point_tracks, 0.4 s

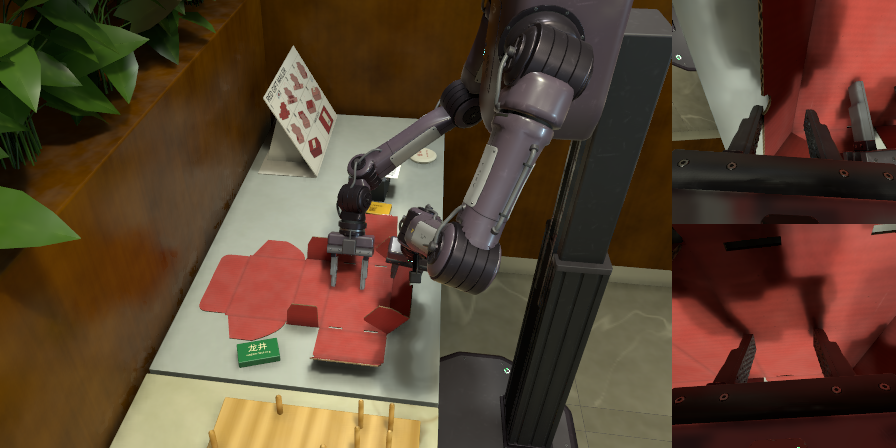R 30 144 1482, -7 99 12, 99 9 -14, 60. L 164 121 1436, -8 55 83, -98 -21 4, 43. Base. Camera 1027, -2 -80 -60
0: (350.9, 233.5, 1.468)
1: (331.0, 280.0, 1.488)
2: (363.4, 283.4, 1.476)
10: (413.5, 247.8, 1.337)
11: (390.9, 271.1, 1.437)
12: (416.7, 276.8, 1.435)
base: (0.000, 0.000, 0.000)

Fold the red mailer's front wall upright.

0: (352.0, 236.9, 1.472)
1: (332.4, 283.2, 1.493)
2: (365.2, 286.5, 1.481)
10: (390.2, 249.5, 1.335)
11: (385.1, 272.2, 1.440)
12: (394.6, 273.1, 1.437)
